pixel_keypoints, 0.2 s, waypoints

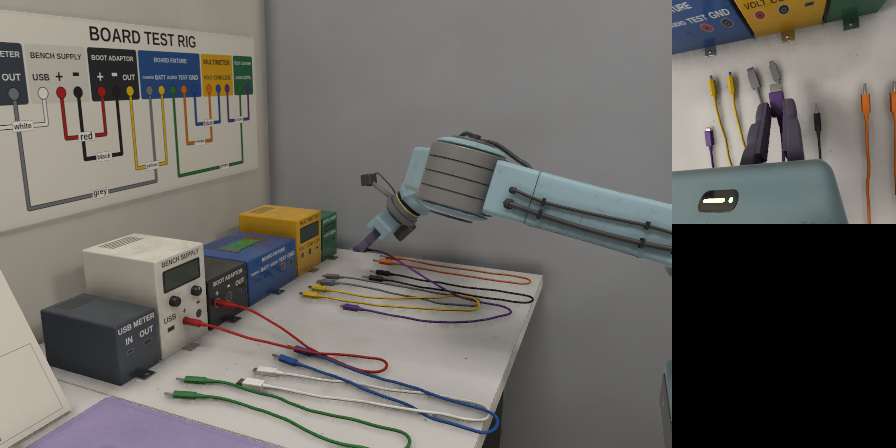R 61 37 1156, -65 63 43, 37 -23 90, 14. Base. Camera 393, 0 -97 -24

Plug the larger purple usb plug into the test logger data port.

R571462539528518545531515533 B500500500
